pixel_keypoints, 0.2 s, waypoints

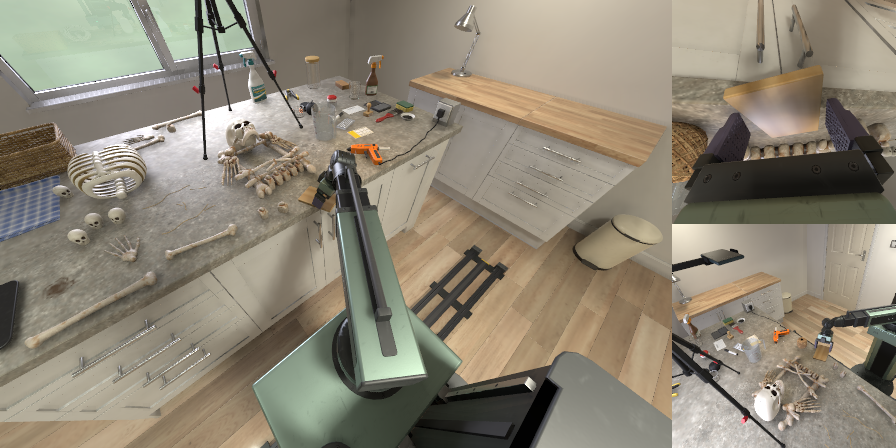R -42 -106 849, -35 47 81, -50 64 -58, 94. Base. Camera 1516, 0 -65 -76

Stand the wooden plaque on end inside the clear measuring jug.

R511428475502446477481458468
